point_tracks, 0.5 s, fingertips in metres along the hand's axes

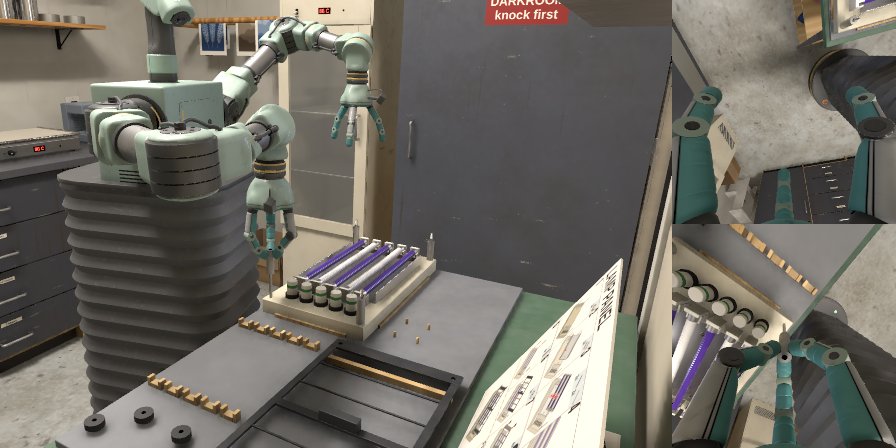R -129 53 1030, -3 96 28, -92 -14 38, 10, tips 0 -13 146, 12 7 146, -11 6 146. L 56 -247 1493, -2 95 30, -23 29 -93, 142, tips 0 82 147, 71 -41 147, -71 -41 147. Base. Camera 1359, 2 -95 -30
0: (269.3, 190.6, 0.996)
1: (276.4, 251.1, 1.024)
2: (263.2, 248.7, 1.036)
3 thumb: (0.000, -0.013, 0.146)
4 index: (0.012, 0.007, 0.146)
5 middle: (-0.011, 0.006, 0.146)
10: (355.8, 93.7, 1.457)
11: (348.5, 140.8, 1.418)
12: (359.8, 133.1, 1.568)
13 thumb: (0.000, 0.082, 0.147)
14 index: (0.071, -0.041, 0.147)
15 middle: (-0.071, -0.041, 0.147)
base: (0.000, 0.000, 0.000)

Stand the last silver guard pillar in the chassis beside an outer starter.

0: (268.3, 191.8, 0.997)
1: (273.2, 251.8, 1.027)
2: (264.4, 250.3, 1.034)
3 thumb: (0.001, -0.004, 0.142)
4 index: (-0.001, -0.001, 0.139)
5 middle: (0.000, 0.001, 0.140)
10: (355.9, 93.7, 1.457)
11: (348.5, 140.9, 1.418)
12: (359.8, 133.1, 1.568)
base: (0.000, 0.000, -0.001)
